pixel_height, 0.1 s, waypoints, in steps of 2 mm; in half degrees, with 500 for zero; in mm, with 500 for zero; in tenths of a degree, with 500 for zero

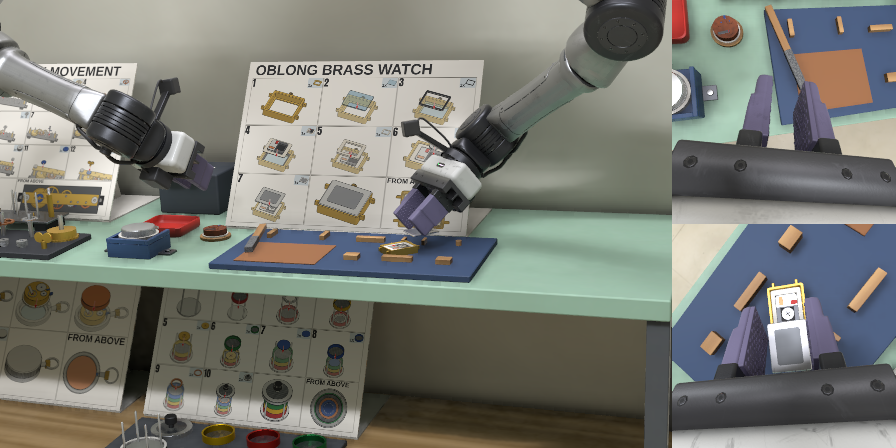R 96 423 1630, -69 64 -34, -44 0 90, 35. L -226 338 1628, 46 58 68, 83 1 -56, 22. Base. Camera 1331, -1 25 97, 100 5 0

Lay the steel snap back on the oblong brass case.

R403223451501501500497 L194174496 B500500500
